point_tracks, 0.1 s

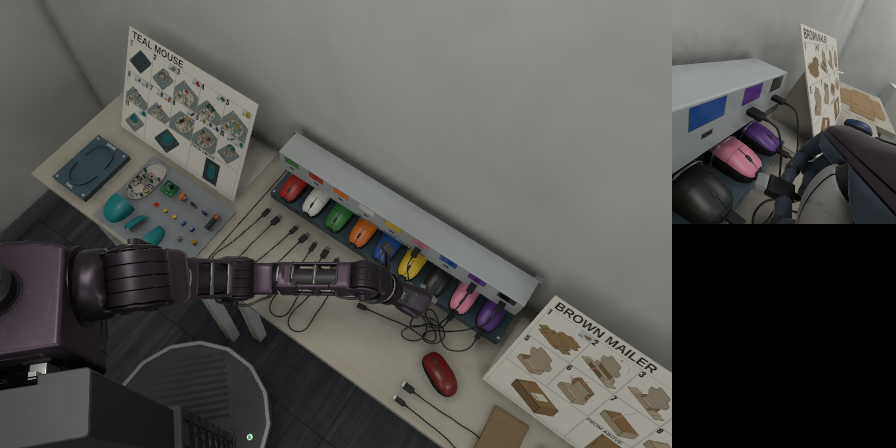R 190 161 1214, 26 13 96, 87 40 -29, 2, tips 12 29 89, 16 50 92, 6 37 57, -8 34 51, -16 29 50. Base. Camera 1293, 2 -43 -90
0: (413.3, 294.0, 1.099)
1: (415.2, 292.3, 1.217)
2: (424.1, 296.5, 1.210)
3: (0.012, 0.029, 0.089)
4: (0.016, 0.050, 0.092)
5: (0.006, 0.037, 0.057)
6: (-0.008, 0.034, 0.051)
7: (-0.016, 0.029, 0.050)
base: (0.000, 0.000, 0.000)

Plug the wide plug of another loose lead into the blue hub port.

0: (402.5, 309.5, 1.110)
1: (398.3, 303.8, 1.230)
2: (407.1, 305.2, 1.227)
3: (0.017, 0.048, 0.077)
4: (0.019, 0.030, 0.077)
6: (-0.008, 0.034, 0.050)
7: (-0.015, 0.030, 0.049)
